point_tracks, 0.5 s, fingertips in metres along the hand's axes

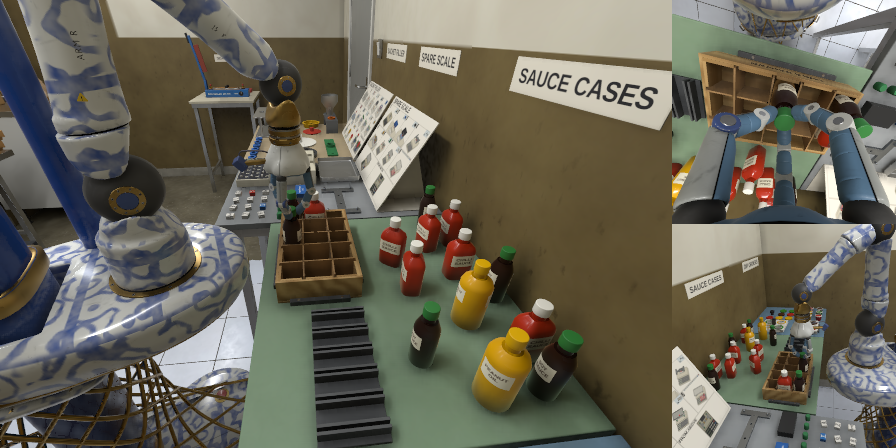R -98 -32 666, -1 85 53, 18 -52 83, 18, tips 0 -17 146, 16 9 146, -14 8 147. Base. Camera 465, 0 -85 -53
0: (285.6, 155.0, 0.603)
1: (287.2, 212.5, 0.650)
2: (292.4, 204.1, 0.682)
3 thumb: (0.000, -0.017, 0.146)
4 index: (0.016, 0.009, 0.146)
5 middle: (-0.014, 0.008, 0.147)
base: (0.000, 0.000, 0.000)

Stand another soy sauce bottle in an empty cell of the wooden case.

0: (286.0, 160.4, 0.608)
1: (288.8, 215.2, 0.663)
2: (292.0, 210.0, 0.682)
3 thumb: (0.000, -0.004, 0.140)
4 index: (0.001, -0.001, 0.137)
5 middle: (0.001, -0.002, 0.137)
